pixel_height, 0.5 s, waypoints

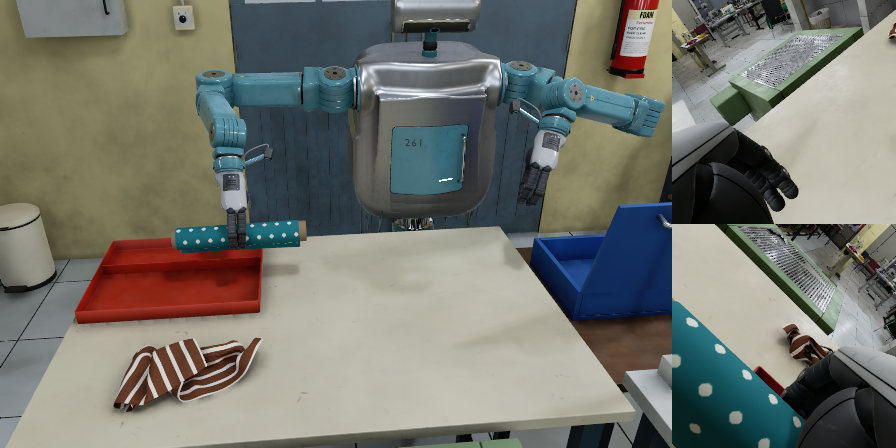R -212 576 1062, 0 100 0, 9 0 -100, 42, tips 15 16 124, 21 72 125, 4 73 125. L 391 503 1099, -26 97 5, 18 0 98, 27, tips 15 -26 124, 21 -68 125, 4 -68 125. Base. Camera 685, -1 46 89, 100 2 0

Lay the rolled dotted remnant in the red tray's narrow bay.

R185232087500500500485t501512498i500492498m500496499 L523193182500500500501t500500500i501499500m500499501 B500500500
